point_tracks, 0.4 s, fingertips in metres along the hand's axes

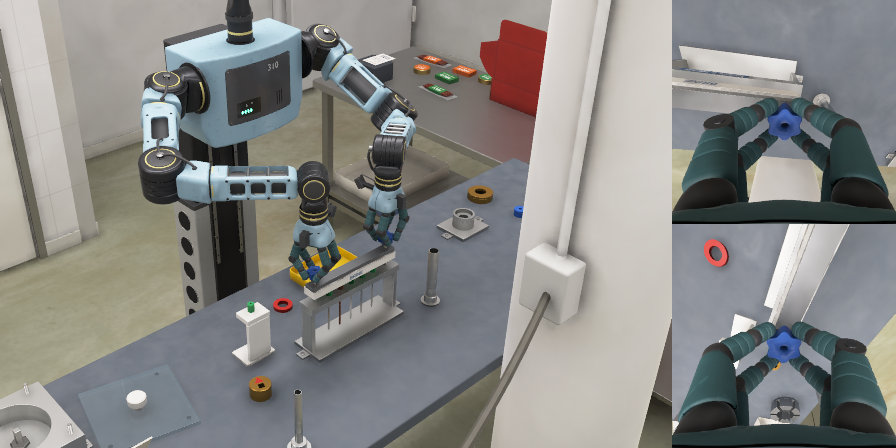R -46 103 1843, 0 85 52, 90 23 -38, 15, tips 19 -16 130, 19 15 131, -19 13 131, -19 -13 131. L 115 27 1967, 0 85 53, 67 -39 64, 12, tips 19 14 131, 19 -14 130, -19 -14 131, -19 15 130. Base. Camera 1269, 0 -85 -52
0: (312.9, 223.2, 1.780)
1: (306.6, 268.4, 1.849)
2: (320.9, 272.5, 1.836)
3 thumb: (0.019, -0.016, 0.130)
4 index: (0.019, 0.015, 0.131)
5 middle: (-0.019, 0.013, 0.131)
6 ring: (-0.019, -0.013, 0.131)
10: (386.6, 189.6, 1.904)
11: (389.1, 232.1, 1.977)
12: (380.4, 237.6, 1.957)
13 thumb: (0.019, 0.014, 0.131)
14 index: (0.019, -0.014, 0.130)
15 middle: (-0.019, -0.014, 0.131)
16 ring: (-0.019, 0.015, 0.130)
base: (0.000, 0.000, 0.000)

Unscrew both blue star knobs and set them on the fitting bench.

0: (287.0, 204.8, 1.806)
1: (284.8, 250.8, 1.873)
2: (292.6, 253.3, 1.864)
3 thumb: (0.018, -0.011, 0.129)
4 index: (0.020, 0.006, 0.127)
5 middle: (-0.018, 0.006, 0.128)
6 ring: (-0.018, -0.003, 0.128)
10: (382.8, 172.6, 1.931)
11: (384.3, 216.5, 1.999)
12: (377.8, 219.2, 1.989)
13 thumb: (0.018, 0.008, 0.129)
14 index: (0.020, -0.005, 0.127)
15 middle: (-0.018, -0.006, 0.128)
16 ring: (-0.018, 0.008, 0.128)
